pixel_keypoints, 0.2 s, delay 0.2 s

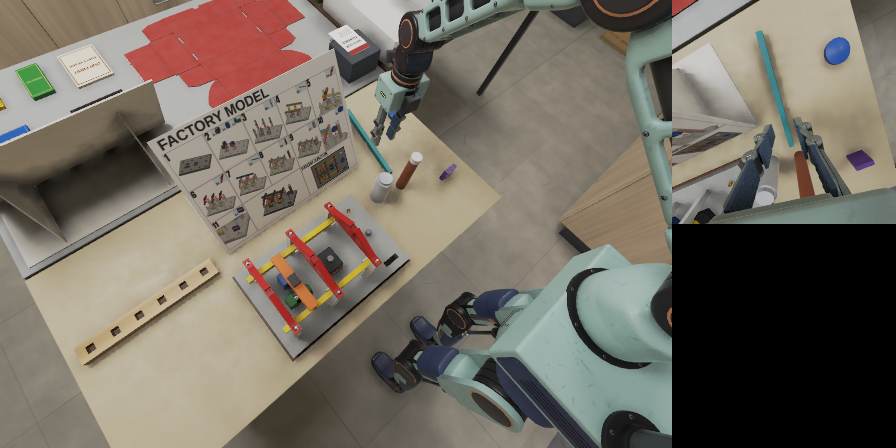R 124 -232 823, -11 40 91, 87 -41 28, 36. Base. Camera 741, 10 -39 -92

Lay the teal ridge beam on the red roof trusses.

R559320516537376514554365514
